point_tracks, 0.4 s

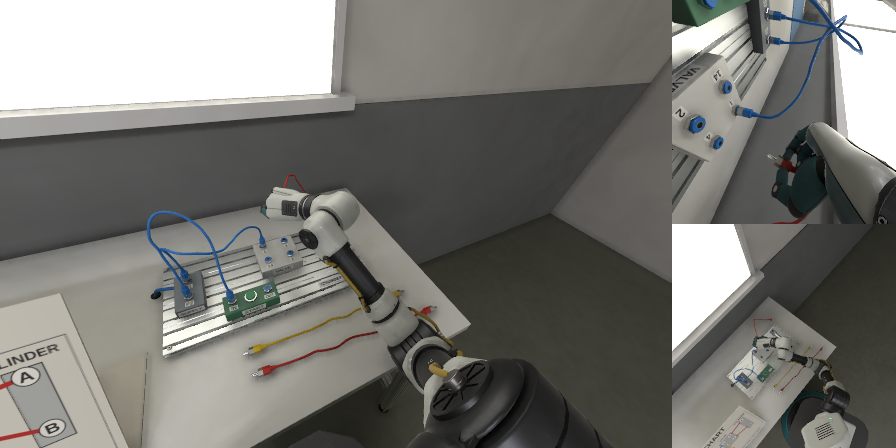R -148 -46 683, -26 -20 94, -96 2 -26, 3, tips 19 34 106, 18 59 108, 7 45 62, -10 43 56, -22 42 50. Base. Head -41 36. Camera 565, 7 -76 -65
0: (282.7, 213.2, 0.570)
1: (284.0, 205.8, 0.686)
2: (275.1, 205.8, 0.680)
3: (0.019, 0.034, 0.106)
4: (0.018, 0.059, 0.108)
5: (0.007, 0.045, 0.062)
6: (-0.010, 0.043, 0.056)
7: (-0.022, 0.042, 0.050)
base: (0.000, 0.000, 0.000)
head: (-0.715, 0.620)

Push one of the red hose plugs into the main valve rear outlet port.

0: (286.8, 238.6, 0.596)
1: (284.6, 223.1, 0.707)
2: (277.2, 224.1, 0.702)
3: (0.019, 0.042, 0.102)
4: (0.020, 0.050, 0.103)
5: (0.007, 0.045, 0.063)
6: (-0.011, 0.044, 0.055)
7: (-0.021, 0.041, 0.051)
